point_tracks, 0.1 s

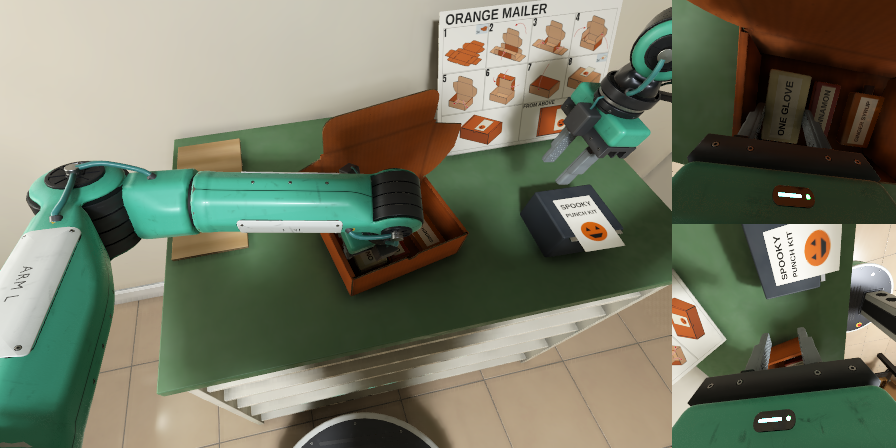R 370 -96 583, -14 57 81, 12 82 -55, 40. L 54 42 657, -11 33 94, 92 -32 22, 55. Base. Camera 612, -1 -56 -83
0: (614.4, 104.5, 0.486)
1: (549.5, 152.4, 0.600)
2: (566.6, 178.8, 0.567)
10: (378.2, 224.4, 0.544)
11: (381.6, 238.8, 0.665)
12: (345.4, 252.3, 0.648)
base: (0.000, 0.000, 0.000)

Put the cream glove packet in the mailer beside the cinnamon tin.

0: (614.5, 104.5, 0.486)
1: (549.6, 152.5, 0.600)
2: (566.7, 178.9, 0.567)
10: (376.8, 231.6, 0.561)
11: (379.9, 244.4, 0.681)
12: (345.8, 257.2, 0.665)
